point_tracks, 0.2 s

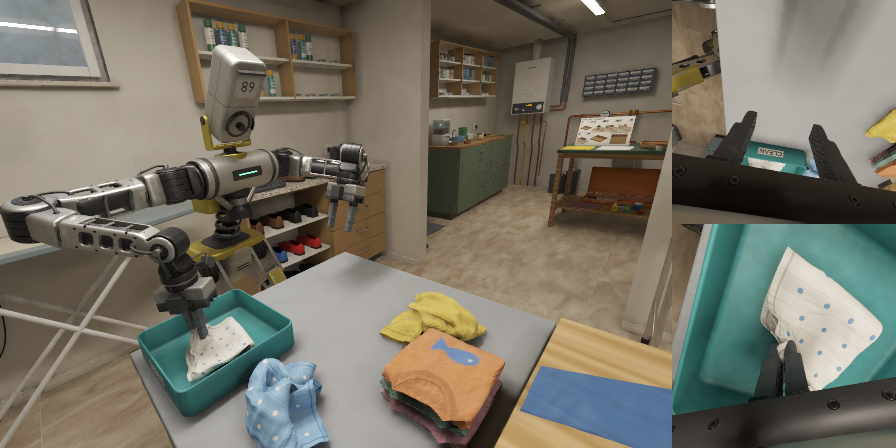R -298 238 676, 17 94 30, 98 -13 -13, 5. L 11 5 901, -17 98 7, 71 17 -68, 60. Base. Camera 460, -7 -95 -31
0: (181.7, 283.3, 0.640)
1: (193.8, 332.0, 0.678)
2: (204.2, 331.1, 0.675)
10: (345.7, 183.8, 0.893)
11: (348.7, 227.0, 0.874)
12: (329.1, 222.2, 0.928)
base: (0.000, 0.000, 0.000)

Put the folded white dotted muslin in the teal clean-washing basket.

0: (179.4, 289.6, 0.645)
1: (192.5, 337.5, 0.683)
2: (203.5, 336.3, 0.679)
10: (345.6, 183.8, 0.893)
11: (348.6, 227.0, 0.874)
12: (329.0, 222.3, 0.929)
